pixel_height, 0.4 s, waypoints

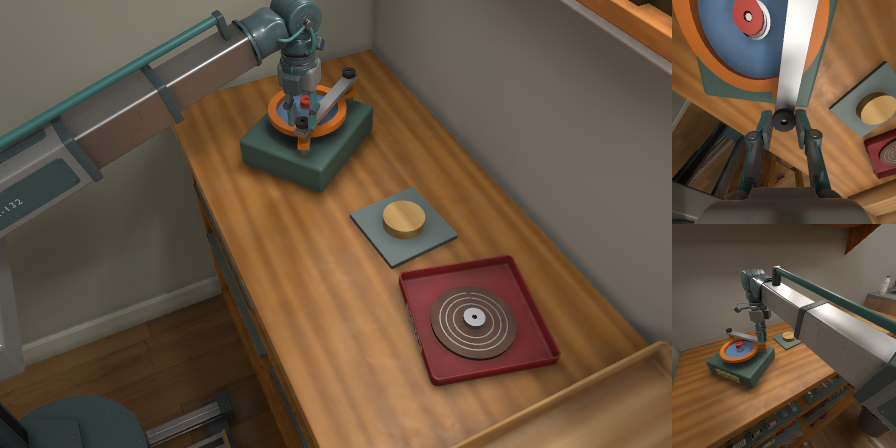R -74 743 943, 0 100 0, 95 0 -31, 29. Base. Camera 916, -1 75 66, 100 1 0

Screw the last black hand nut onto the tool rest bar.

R301119173500625500471 B500500500
